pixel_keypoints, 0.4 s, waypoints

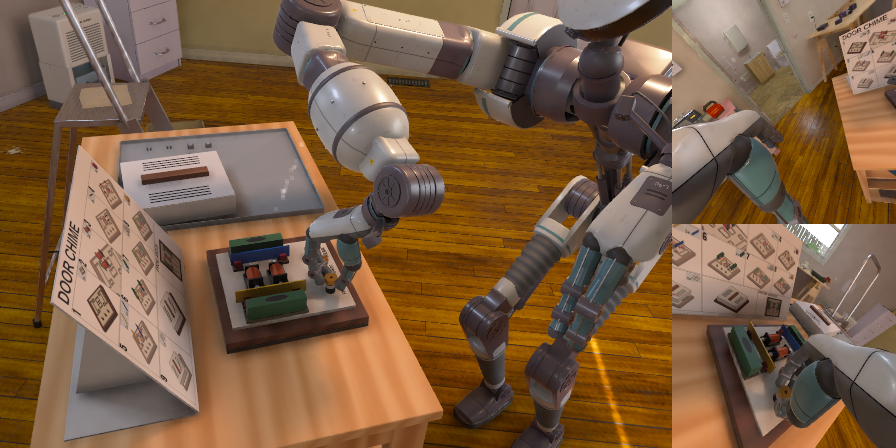R -8 97 1026, -5 81 58, -82 -36 44, 17, tips 21 39 153, 33 76 154, 8 78 154. L 304 89 663, -5 82 57, 72 -37 59, 119, tips 22 14 152, 30 -130 154, 6 -130 154. Base. Camera 732, 5 -82 -57

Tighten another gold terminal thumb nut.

R498499500505586498485571501t501496500i500504500m500503500 L792485499 B500500500
